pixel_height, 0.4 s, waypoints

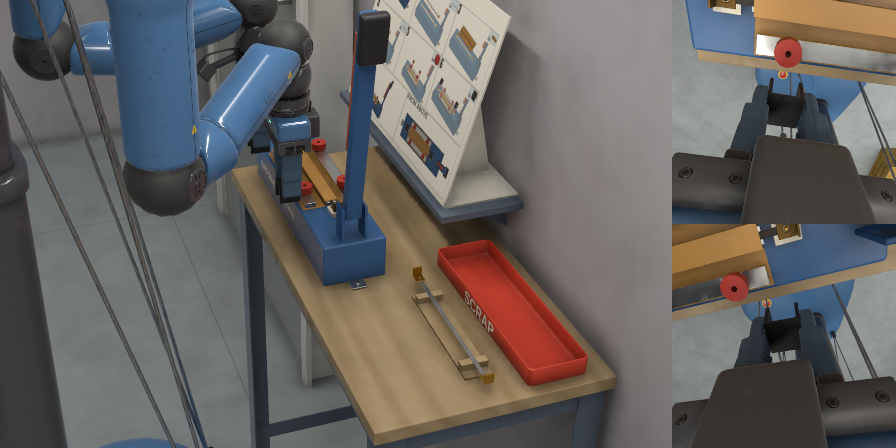R -69 847 1469, 0 100 0, 28 0 -96, 29. L -123 847 1626, 0 100 1, 28 0 -96, 29. Base. Camera 974, 0 53 85, 100 0 0

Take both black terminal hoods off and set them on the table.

R287217064501494501486 L258167065500494500486 B500500500
